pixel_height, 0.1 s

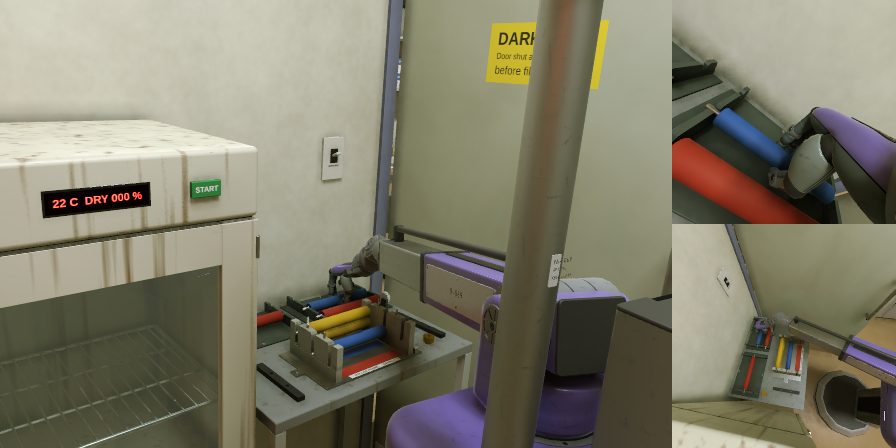R 33 629 1509, -11 98 13, -62 -17 76, 25, tips 15 23 122, 23 64 123, 6 63 123, -8 31 78, -18 32 70. Base. Camera 652, 1 26 96, 100 -5 0

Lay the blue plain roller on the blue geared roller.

R336298023500500500482t502522493i499489497m500491495r500499496l501499496 B500500500
